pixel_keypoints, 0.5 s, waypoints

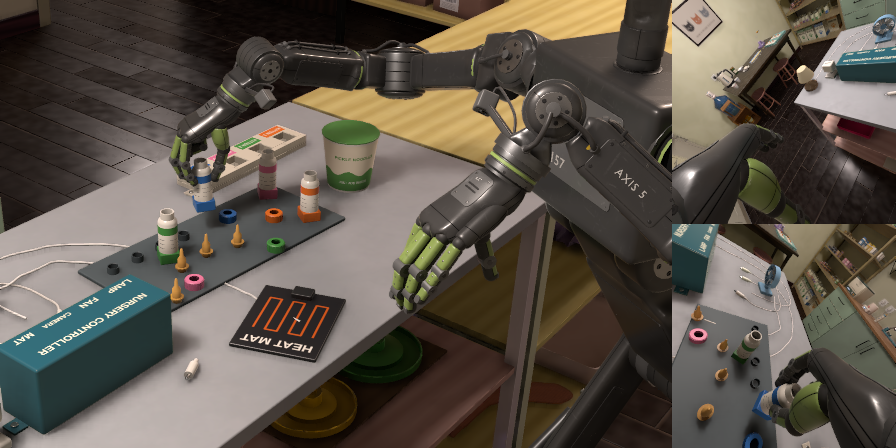R -230 -83 1926, -5 88 48, -94 12 -31, 24, tips 15 27 124, 23 64 125, 7 68 125, -10 41 57, -22 41 52. L 122 64 1246, -4 87 49, 90 -18 39, 96, tips 15 12 123, 21 -106 124, 4 -106 125, -13 -107 122, -28 -104 102. Base. Camera 1840, 4 -87 -48

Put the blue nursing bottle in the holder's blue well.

R368293533377387529360386535t501515496i500494498m500493498r500502499l500500500 L617441500652570500562600500 B500500500
